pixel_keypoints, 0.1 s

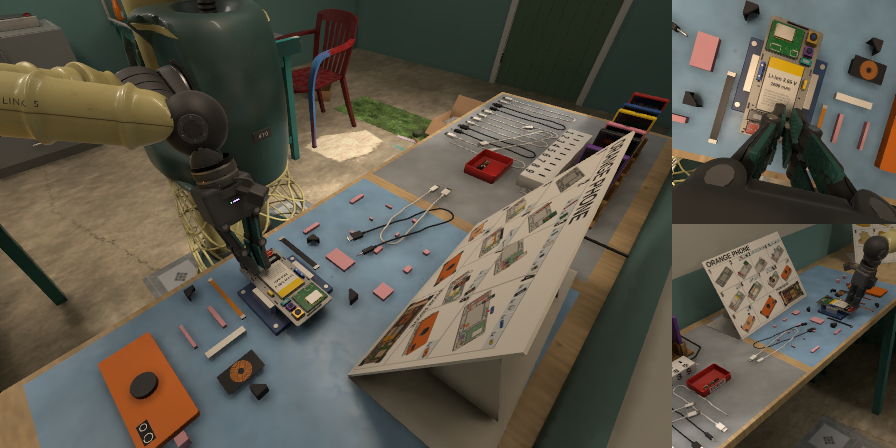R -141 60 569, 23 85 47, -71 48 -52, 8. Base. Camera 480, -1 -74 -67

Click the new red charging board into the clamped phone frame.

R390456499421545496411556500 B500500500
